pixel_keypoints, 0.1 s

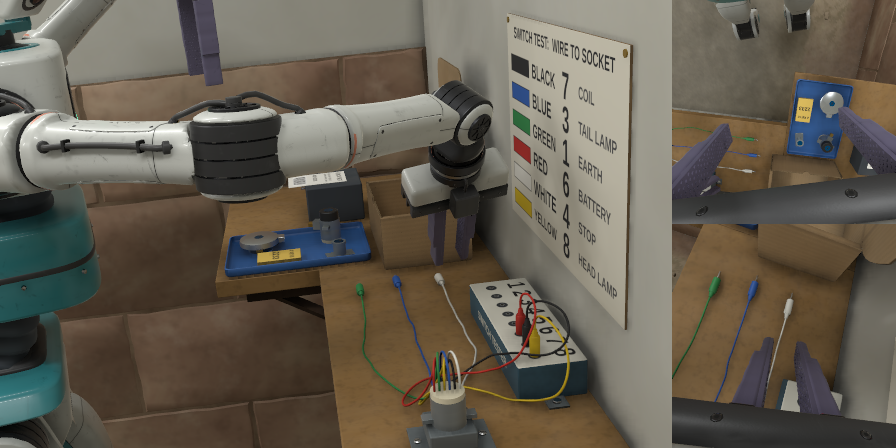R 160 38 1131, 6 65 76, 96 -24 13, 26. L -198 -228 1199, 10 94 32, -34 -28 90, 128. Camera 507, -10 -94 -33

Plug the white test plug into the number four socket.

R617476508593550517625541515 L356150500
